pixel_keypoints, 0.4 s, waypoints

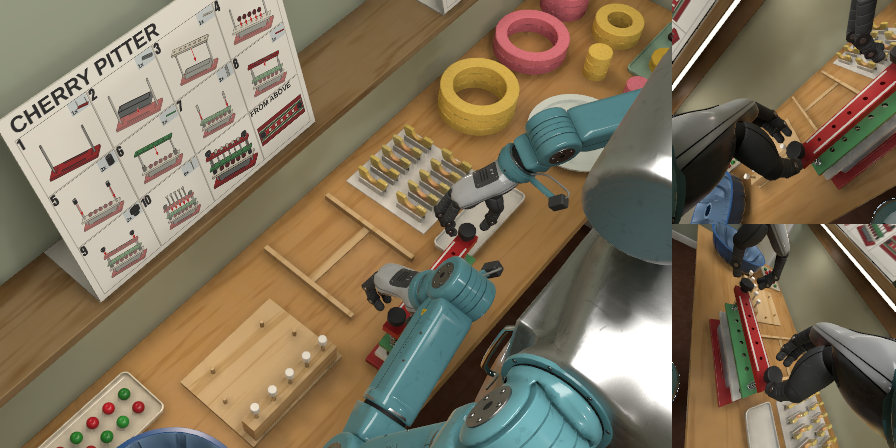R 218 2 1448, 0 58 82, -100 5 -4, 38, tips 15 21 125, 24 73 125, 7 73 125. L 94 133 1354, 0 58 82, 76 53 -37, 38, tips 15 -21 124, 24 -74 125, 6 -73 125. Base. Camera 1383, 0 -58 -82

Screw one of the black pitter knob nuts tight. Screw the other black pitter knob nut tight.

R638440509644500511614513506t500500500i500500500m500501500 L563573510575650509543618509t500500500i500500500m500500500 B500500500
